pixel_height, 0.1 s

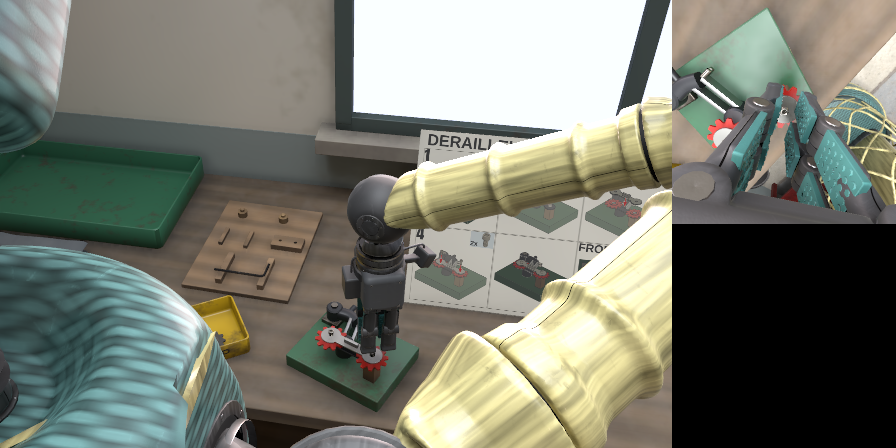R 52 781 723, 0 100 0, 16 0 -99, 15. Camera 897, -1 62 78, 100 1 0

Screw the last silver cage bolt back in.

R363328121500460500500
